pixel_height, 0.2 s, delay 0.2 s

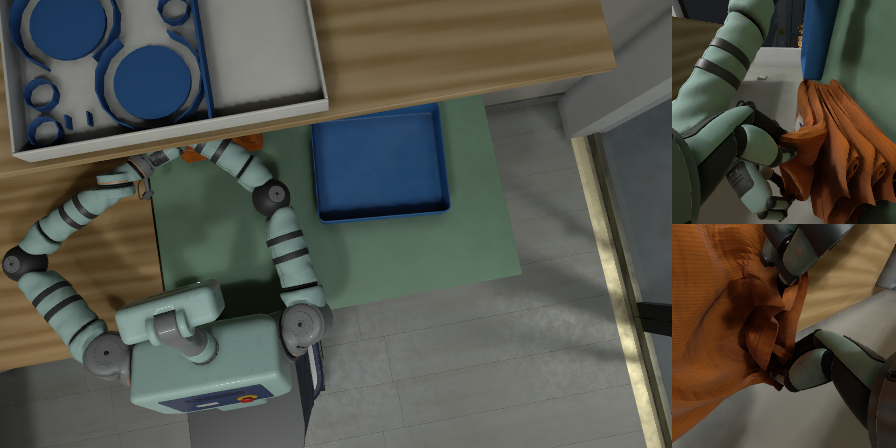R -417 1133 474, 16 57 81, -87 47 -16, 0, tips 18 36 103, 18 50 105, 4 47 105. L -395 1133 352, 17 64 75, -89 42 -16, 1, tips 13 -34 104, 17 -49 106, 3 -46 105. Base. Camera 1244, 0 99 11, 100 0 0

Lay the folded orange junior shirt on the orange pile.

R175093101500500497500t500529482i499477488m500490494 L181138102501500498499t501484493i500514495m501505497 B500500500
